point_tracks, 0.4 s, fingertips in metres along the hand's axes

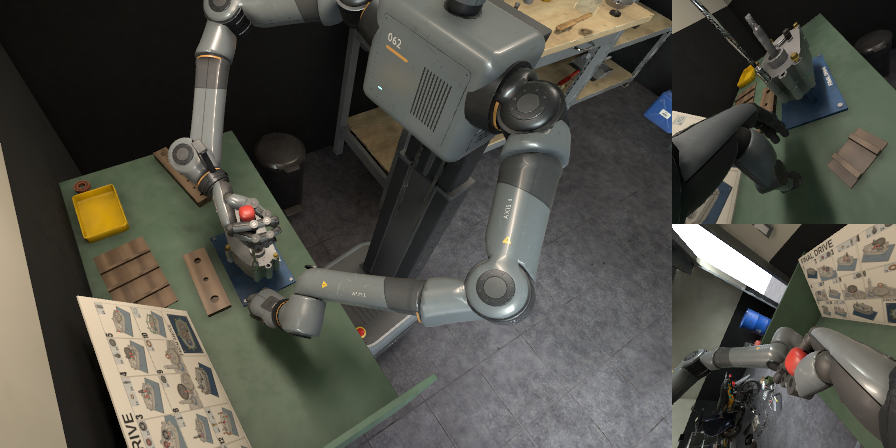R -125 -3 794, 98 19 3, -17 96 -22, 0, tips 12 48 120, 23 41 121, 6 58 128, -15 76 121. L -152 219 962, -10 57 82, 78 55 -28, 58, tips 16 -9 124, 27 -84 125, 6 -84 125, -13 -40 67. Base. Camera 1807, 10 -57 -82
0: (211.3, 210.1, 0.790)
1: (272.7, 216.6, 0.796)
2: (270.6, 226.3, 0.792)
3 thumb: (0.012, 0.048, 0.120)
4 index: (0.023, 0.041, 0.121)
5 middle: (0.006, 0.058, 0.128)
6 ring: (-0.015, 0.076, 0.121)
10: (269.9, 293.4, 0.863)
11: (283.5, 324.9, 0.951)
12: (259.5, 304.8, 0.973)
13 thumb: (0.016, -0.009, 0.124)
14 index: (0.027, -0.084, 0.125)
15 middle: (0.006, -0.084, 0.125)
16 ring: (-0.013, -0.040, 0.067)
base: (0.000, 0.000, 0.000)

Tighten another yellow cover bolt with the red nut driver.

0: (212.2, 210.0, 0.800)
1: (271.6, 220.9, 0.796)
2: (268.6, 230.4, 0.791)
3 thumb: (0.018, 0.054, 0.119)
4 index: (0.023, 0.043, 0.122)
5 middle: (0.006, 0.047, 0.123)
6 ring: (-0.015, 0.074, 0.121)
10: (269.4, 294.0, 0.863)
11: (283.1, 325.5, 0.951)
12: (259.0, 305.2, 0.973)
13 thumb: (0.017, -0.009, 0.123)
